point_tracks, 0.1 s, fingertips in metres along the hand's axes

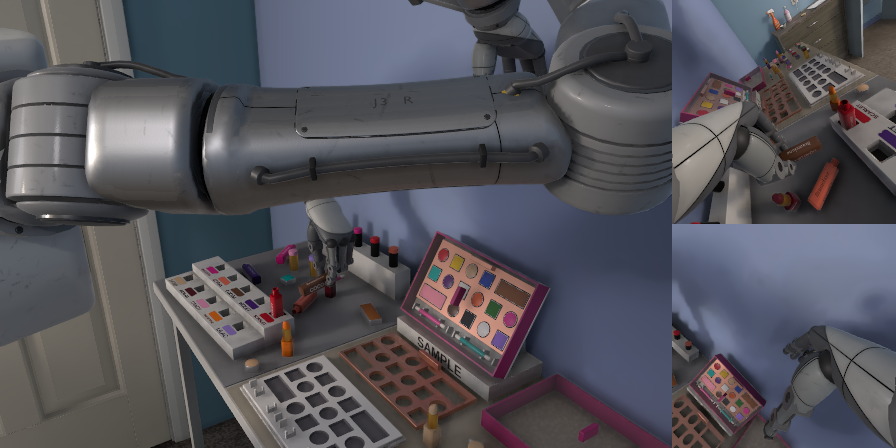R 221 -146 815, 2 92 39, 71 -29 64, 104, tips 9 -10 133, 25 112 135, 7 113 135, -11 113 131. L -18 101 1141, -4 93 36, -56 -32 77, 5, tips 16 -34 134, 17 -63 135, 7 -47 75, -11 -44 67. Camera 614, -3 -92 -39
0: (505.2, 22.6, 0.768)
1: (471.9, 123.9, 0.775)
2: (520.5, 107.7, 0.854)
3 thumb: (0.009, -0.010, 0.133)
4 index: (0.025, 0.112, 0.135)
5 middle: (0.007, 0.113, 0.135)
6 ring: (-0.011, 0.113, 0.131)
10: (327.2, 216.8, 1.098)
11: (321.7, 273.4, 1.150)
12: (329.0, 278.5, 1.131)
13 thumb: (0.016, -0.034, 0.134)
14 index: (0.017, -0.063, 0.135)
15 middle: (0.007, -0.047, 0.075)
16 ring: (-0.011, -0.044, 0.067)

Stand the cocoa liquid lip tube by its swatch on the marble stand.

0: (504.5, 22.2, 0.767)
1: (471.4, 123.6, 0.775)
2: (520.1, 107.3, 0.854)
10: (299.9, 208.3, 1.078)
11: (308.3, 262.2, 1.142)
12: (313.9, 266.1, 1.127)
13 thumb: (0.018, -0.055, 0.127)
14 index: (0.021, -0.042, 0.127)
15 middle: (0.007, -0.047, 0.072)
16 ring: (-0.011, -0.044, 0.064)
